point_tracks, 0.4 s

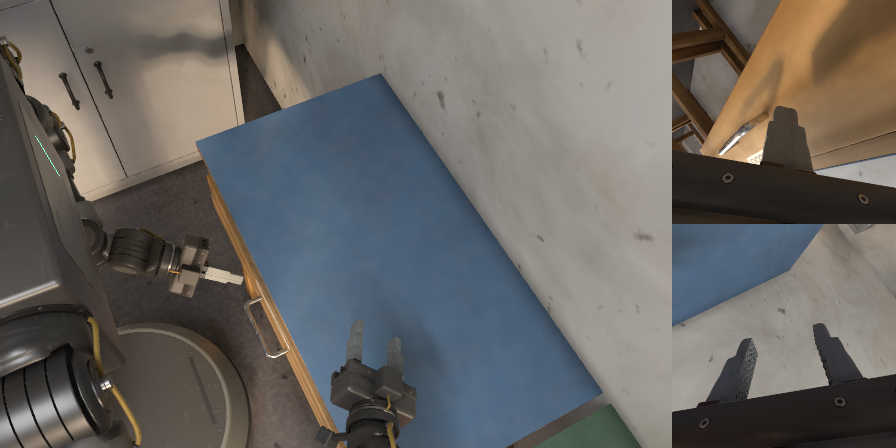R 58 167 966, 7 -67 74, -83 -45 -33, 55. L -196 105 1311, 91 26 32, 37 -85 -38, 0. Base. Camera 1926, 4 -49 -87
0: (372.3, 410.1, 0.878)
1: (395.6, 347.5, 0.979)
2: (353.4, 327.3, 0.954)
10: (175.6, 261.6, 1.272)
11: (237.3, 272.0, 1.307)
12: (234.0, 280.2, 1.314)
base: (0.000, 0.000, 0.000)

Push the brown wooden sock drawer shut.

0: (372.4, 410.1, 0.878)
1: (395.7, 347.6, 0.979)
2: (353.5, 327.4, 0.954)
10: (179.2, 260.5, 1.273)
11: (240.6, 271.0, 1.308)
12: (237.4, 279.2, 1.316)
